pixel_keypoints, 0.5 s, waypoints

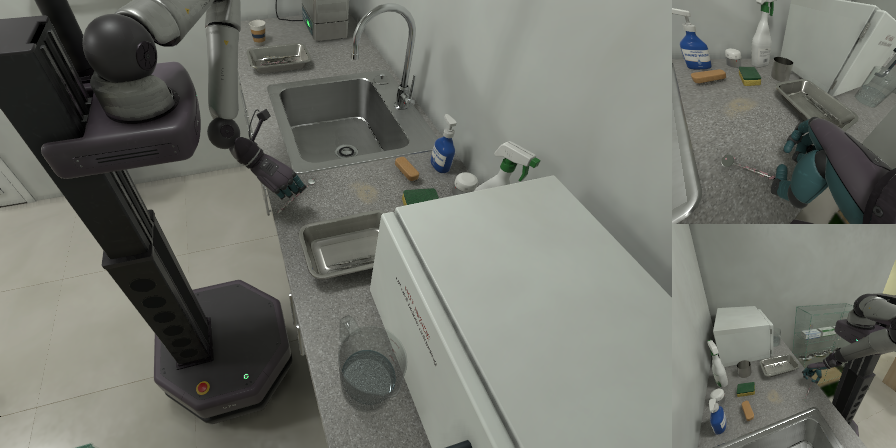R -117 -100 1068, 27 39 88, 78 44 -43, 10, tips 17 29 106, 18 64 108, 6 43 74, -10 40 66, -22 39 60. Camera 802, 1 -65 -76

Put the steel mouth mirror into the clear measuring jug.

R439416503452446504458451508t500500500i500500500m500500499r500500500l501500499
